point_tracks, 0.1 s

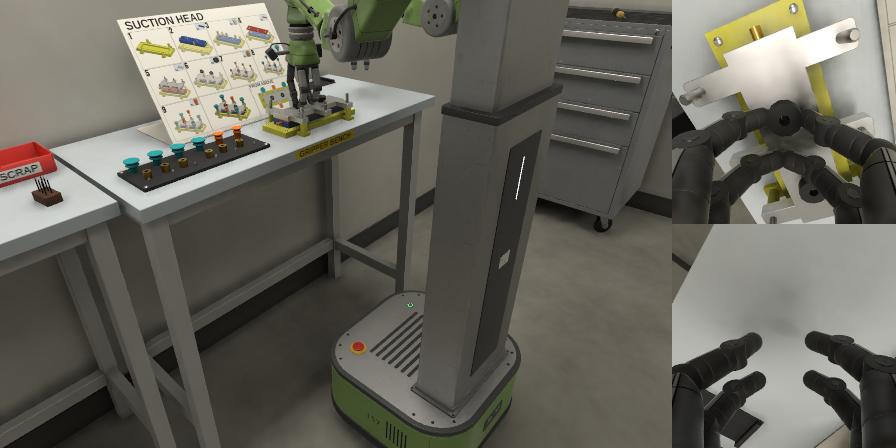R 73 -480 1406, 2 86 51, -6 51 -86, 33, tips 19 -24 147, 18 25 147, -18 24 147, -18 -24 147. L -79 -309 1188, 2 86 51, -42 -45 79, 20, tips 19 18 146, 18 -18 146, -18 -6 142, -18 5 142. Base. Camera 1258, -2 -86 -51
0: (359.8, 18.6, 1.345)
1: (359.6, 60.2, 1.429)
2: (359.3, 64.1, 1.383)
3: (0.019, -0.024, 0.147)
4: (0.018, 0.025, 0.147)
5: (-0.018, 0.024, 0.147)
6: (-0.018, -0.024, 0.147)
10: (301.2, 50.6, 1.128)
11: (301.0, 98.5, 1.204)
12: (306.8, 102.4, 1.173)
13: (0.019, 0.018, 0.146)
14: (0.018, -0.018, 0.146)
15: (-0.018, -0.006, 0.142)
16: (-0.018, 0.005, 0.142)
base: (0.000, 0.000, 0.000)

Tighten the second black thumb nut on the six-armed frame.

0: (359.7, 18.6, 1.344)
1: (359.6, 60.2, 1.428)
2: (359.3, 64.0, 1.383)
10: (301.5, 51.1, 1.119)
11: (304.7, 99.8, 1.191)
12: (303.5, 102.7, 1.169)
13: (0.019, 0.001, 0.139)
14: (0.018, 0.006, 0.135)
15: (-0.018, 0.004, 0.137)
16: (-0.018, -0.005, 0.136)
